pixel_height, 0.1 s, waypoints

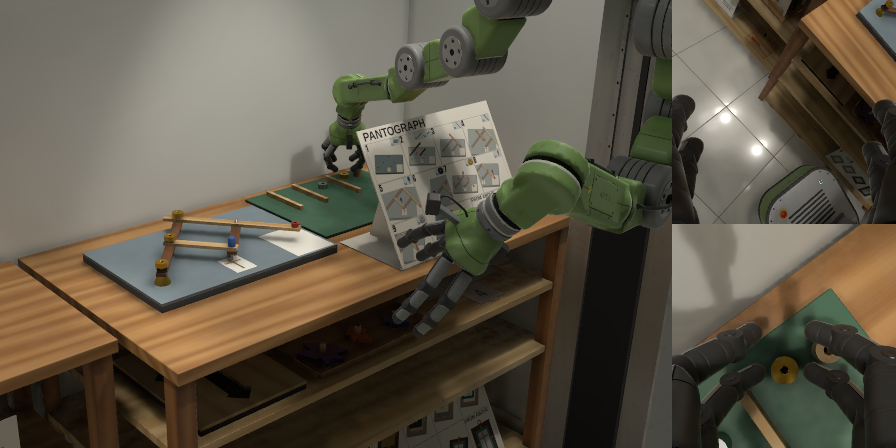R 38 761 2300, -6 88 48, 99 0 12, 30, tips 18 -23 147, 18 23 146, -18 23 146, -18 -23 146. L 120 556 1158, -62 73 29, 8 -31 95, 126, tips 18 74 147, 18 -74 147, -18 -74 147, -18 74 147. Base. Camera 809, 1 38 93, 100 -2 0

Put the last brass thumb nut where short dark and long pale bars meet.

R343164040500500500500t500500500i500500500m500500500r500500500 L412282253500500500500 B500500500
